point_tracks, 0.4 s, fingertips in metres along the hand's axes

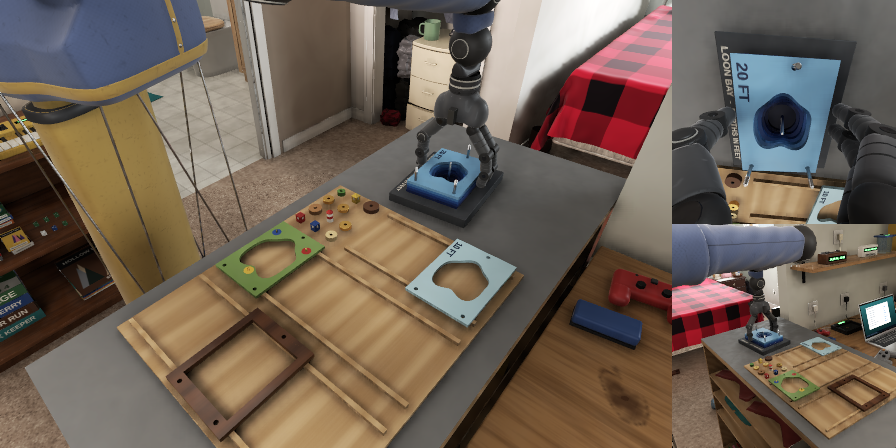R 262 -129 966, 5 78 63, 80 35 -49, 128, tips 0 -76 177, 15 74 178, -15 74 178. Camera 1438, -4 -78 -63
0: (458.9, 115.4, 0.891)
1: (422.0, 156.3, 1.002)
2: (483.6, 175.0, 0.930)
3 thumb: (0.000, -0.076, 0.177)
4 index: (0.015, 0.074, 0.178)
5 middle: (-0.015, 0.074, 0.178)

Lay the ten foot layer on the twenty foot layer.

0: (462.6, 91.8, 0.854)
1: (423.4, 138.1, 0.963)
2: (489.3, 154.1, 0.895)
3 thumb: (0.000, -0.077, 0.177)
